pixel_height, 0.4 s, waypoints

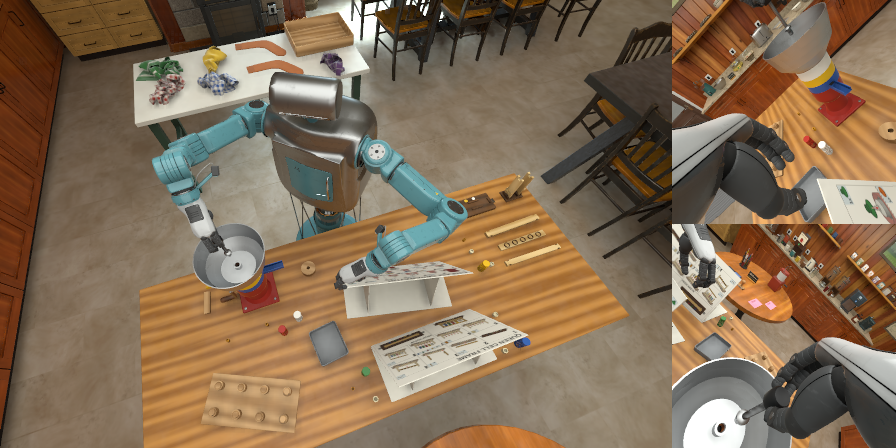R -344 755 385, 0 100 0, 36 0 -93, 21, tips 14 29 124, 24 65 125, 6 65 125. L 32 897 309, -1 100 0, 94 1 33, 34, tips 15 -22 124, 24 -71 126, 7 -71 125. Base. Camera 1233, -1 87 49, 100 2 0

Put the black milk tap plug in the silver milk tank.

R223247417500505500486t501510497i498494499m501495498 L351280336500500500501t500501500i500499500
